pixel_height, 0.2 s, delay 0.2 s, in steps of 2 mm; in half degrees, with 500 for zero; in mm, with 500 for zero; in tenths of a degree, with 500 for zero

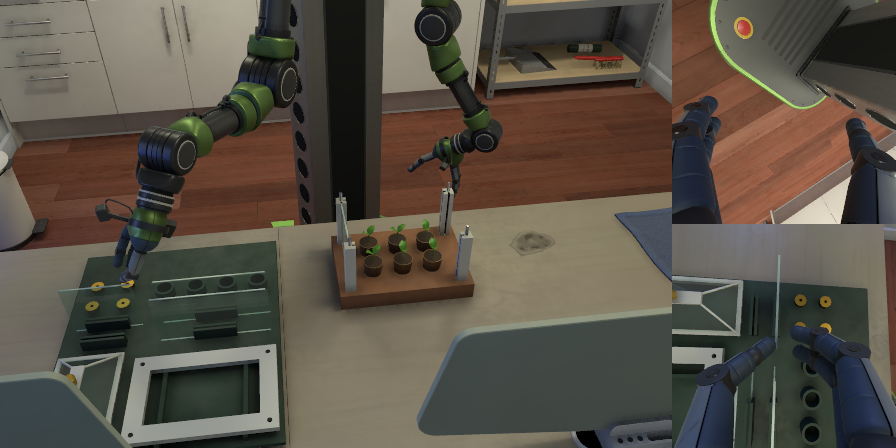R -398 740 801, -53 85 -1, -22 -12 97, 15, tips 0 -17 146, 12 15 146, -12 16 147. L 266 1078 1534, -31 94 14, -86 -34 38, 126, tips 0 75 145, 12 -74 147, -12 -74 147. Base. Camera 1640, -2 63 78, 100 3 0

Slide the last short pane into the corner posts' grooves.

R090278446499520504499t500500500i500500500m500500500 L432179281 B500500500
